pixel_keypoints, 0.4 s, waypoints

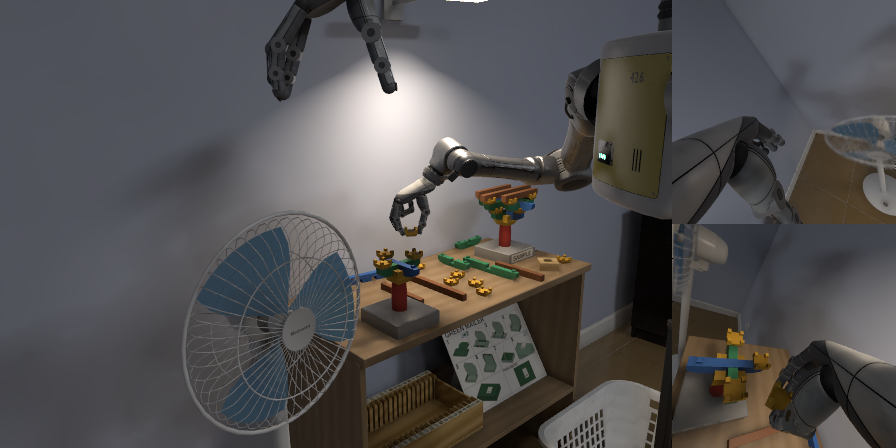R 206 15 1445, 3 96 27, -100 2 6, 29, tips 15 26 134, 26 71 135, 7 70 136, -11 47 60. L 0 -162 603, 5 97 25, 100 -4 -3, 104, tips 9 10 133, 25 -112 135, 6 -113 135, -11 -113 131. Base. Camera 629, -5 -97 -26

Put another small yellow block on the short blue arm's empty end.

R570457430575523436564525425t502522494i498490497m499488496r500500500 L494132500552287500446295500 B500500500
